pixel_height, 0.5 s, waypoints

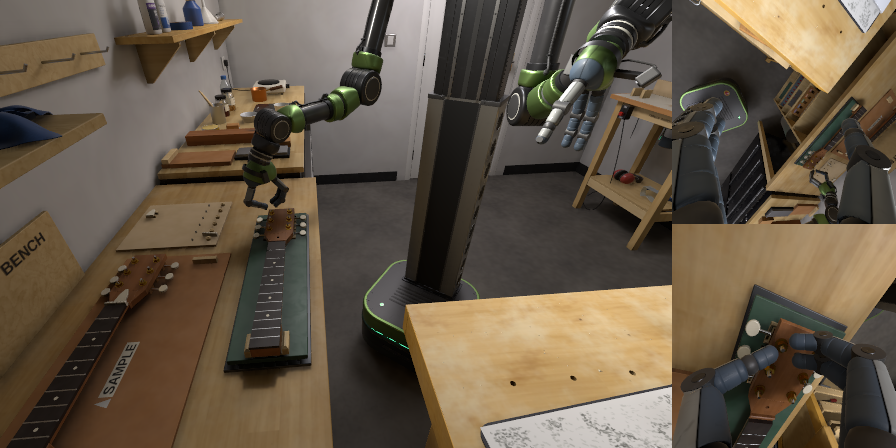R -200 491 826, 12 99 7, 82 -14 55, 12, tips 0 -14 129, 12 14 131, -12 15 131. L 397 208 573, -24 96 -17, -78 -29 -56, 126, tips 0 75 145, 12 -74 147, -12 -74 147. Base. Camera 557, -1 56 83, 100 2 0

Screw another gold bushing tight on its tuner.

R270209057500500500499t500500500i500500500m500500500 L559138348
